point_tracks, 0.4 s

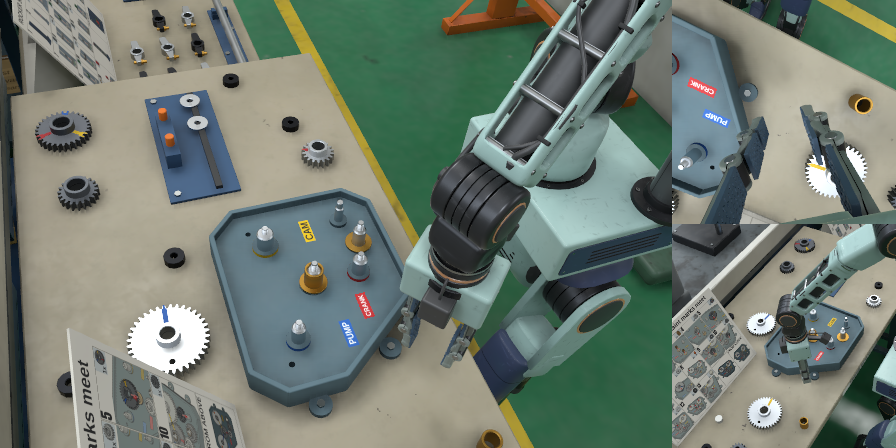R 118 146 816, -4 59 80, 86 42 -27, 42. Base. Camera 828, 7 -65 -75
0: (447.4, 291.0, 0.720)
1: (408.2, 328.9, 0.825)
2: (453.2, 352.4, 0.808)
base: (0.000, 0.000, 0.000)

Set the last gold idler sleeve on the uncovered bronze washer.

0: (510.5, 354.4, 0.691)
1: (463.2, 383.6, 0.797)
2: (511.1, 409.0, 0.780)
